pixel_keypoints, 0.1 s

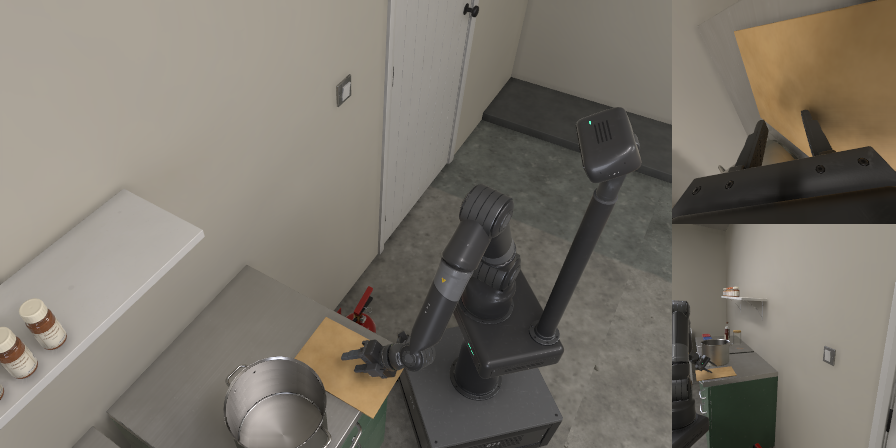R 45 383 1568, -71 25 66, 62 67 41, 49. Camera 1453, -3 -68 -73

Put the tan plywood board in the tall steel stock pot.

R556705495515700494531723496
